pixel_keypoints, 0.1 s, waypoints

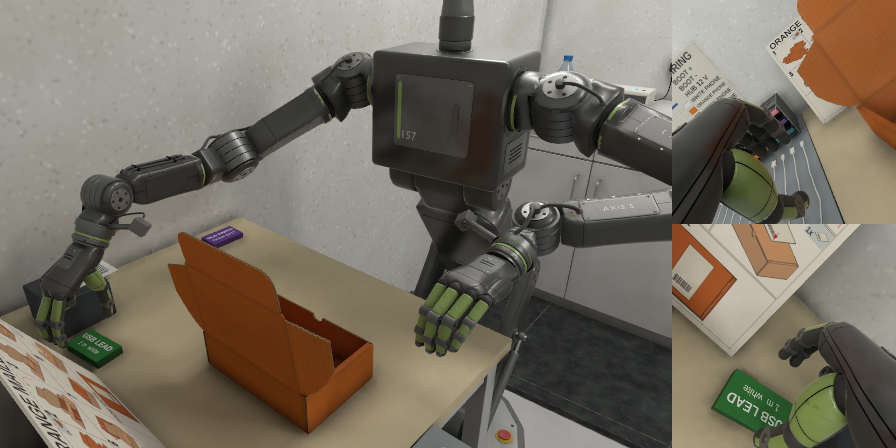R -427 170 885, 2 90 44, -53 38 -76, 74, tips 15 2 124, 23 91 126, 6 91 125, -10 40 66, -21 39 59. L 140 158 712, -38 92 7, 65 22 73, 52, tips 15 -14 124, 21 -80 125, 4 -81 125, -12 -81 122, -27 -83 109. Base. Camera 1402, -2 -90 -44

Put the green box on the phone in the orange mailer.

R238572517276640513230683519t500500500m500500500r500500500l500500500 L637552499614674500587669500t500500500i500501500m500500500r500500500l500500500 B500500500
